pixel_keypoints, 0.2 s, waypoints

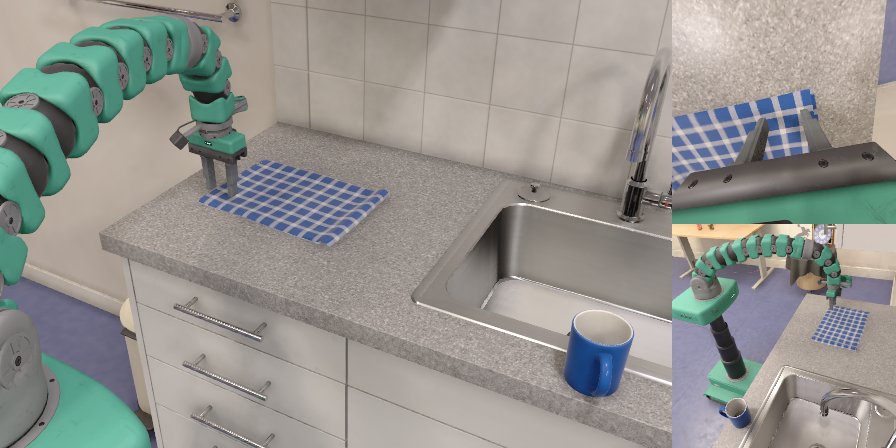R -232 -77 1442, 1 85 53, -85 -27 45, 45. Camera 713, -1 -86 -51

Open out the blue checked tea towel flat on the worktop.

R376371506395457505370445505
